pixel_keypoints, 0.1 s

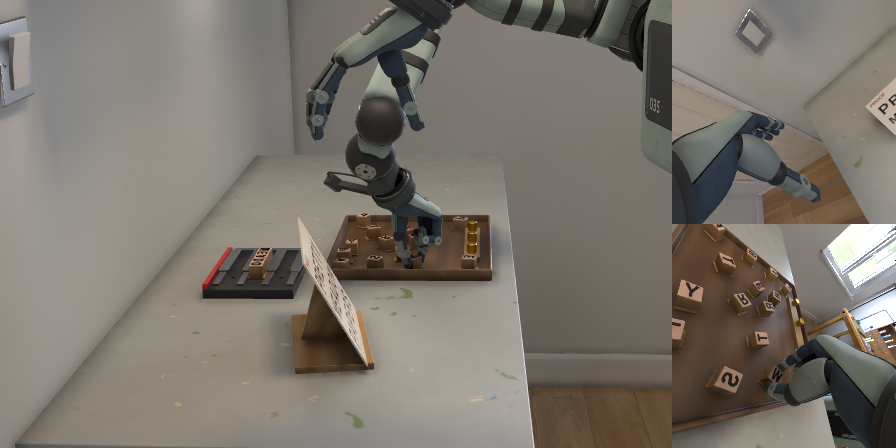R 119 50 1680, 4 96 27, 74 -21 64, 8, tips 12 23 104, 13 50 105, 6 37 58, -8 34 52. L 31 -99 1112, 4 96 28, 100 -6 8, 81, tips 13 10 103, 18 -89 104, 3 -89 105, -11 -90 102. Base. Camera 540, -4 -96 -28

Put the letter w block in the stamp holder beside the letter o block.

R576430499573548501582544498t501515496i502486495m500500497r500500499 L526167500 B500500500
